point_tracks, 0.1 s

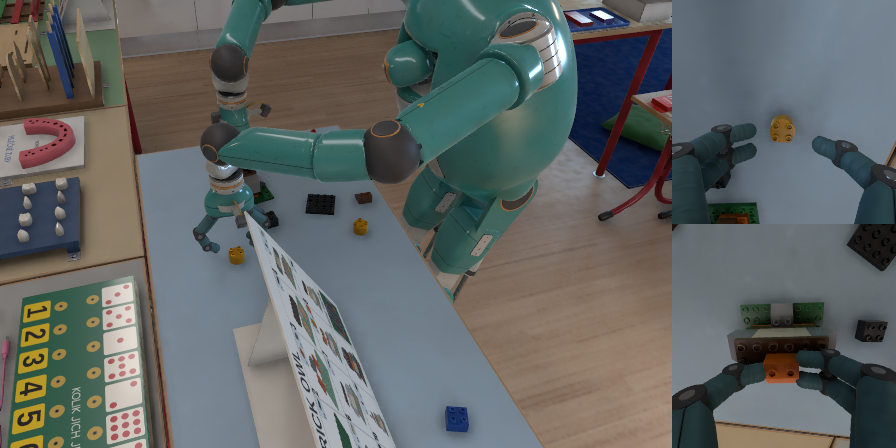R -221 -137 1258, -5 76 65, 50 58 -64, 26, tips 0 -24 129, 12 19 130, -12 19 130. L -200 40 1113, -3 75 66, -91 25 -32, 56, tips 0 37 135, 12 -35 136, -12 -36 136. Base. Camera 804, 3 -76 -65
0: (232.1, 113.9, 1.180)
1: (231.8, 156.3, 1.273)
2: (239.8, 166.9, 1.244)
3: (0.000, -0.024, 0.129)
4: (0.012, 0.019, 0.130)
5: (-0.012, 0.019, 0.130)
10: (227.5, 195.8, 1.034)
11: (214.5, 248.6, 1.101)
12: (251.8, 238.7, 1.125)
13: (0.000, 0.037, 0.135)
14: (0.012, -0.035, 0.136)
15: (-0.012, -0.036, 0.136)
base: (0.000, 0.000, 0.000)

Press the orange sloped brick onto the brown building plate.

0: (233.9, 117.0, 1.188)
1: (233.7, 160.9, 1.275)
2: (239.2, 168.1, 1.255)
3: (0.000, -0.007, 0.120)
4: (0.012, 0.005, 0.124)
5: (-0.012, 0.005, 0.123)
10: (227.2, 196.0, 1.034)
11: (214.1, 248.8, 1.101)
12: (251.6, 238.8, 1.125)
14: (0.012, -0.036, 0.136)
